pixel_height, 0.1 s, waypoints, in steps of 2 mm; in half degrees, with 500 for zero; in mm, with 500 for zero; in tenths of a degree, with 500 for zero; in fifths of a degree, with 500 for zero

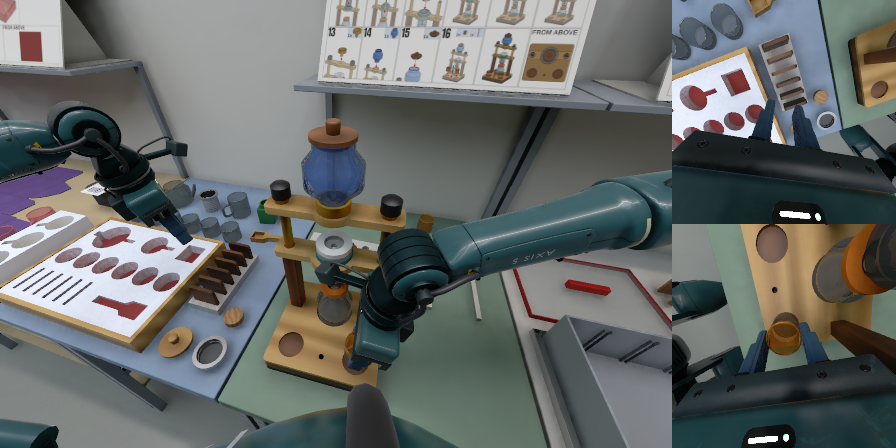R 35 405 188, -21 98 4, 20 0 98, 43. L -295 314 360, 15 98 14, 67 0 -74, 25. Base. Head 6 39. Camera 1276, 0 63 78, 100 0 0

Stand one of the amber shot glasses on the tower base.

R357346434500500500490 L180231481 B500500500 E498500
